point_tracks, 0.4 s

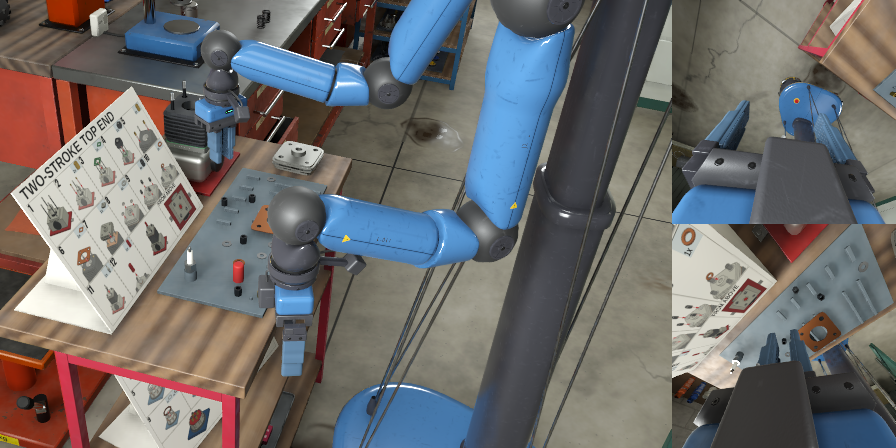R -233 -144 1554, -9 81 58, 72 -35 60, 19. L -68 170 1106, -8 81 58, -13 -59 80, 94. Base. Camera 1775, 8 -81 -58
0: (220.4, 99.4, 1.485)
1: (212.7, 155.4, 1.543)
2: (228.3, 149.7, 1.566)
10: (292.0, 276.5, 1.036)
11: (285.1, 313.5, 1.151)
12: (291.2, 369.3, 1.060)
base: (0.000, 0.000, 0.000)

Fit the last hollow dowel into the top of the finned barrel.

0: (233.7, 138.3, 1.437)
1: (228.8, 196.4, 1.491)
2: (237.8, 186.8, 1.522)
10: (291.9, 276.6, 1.036)
11: (285.0, 313.5, 1.151)
12: (291.1, 369.4, 1.060)
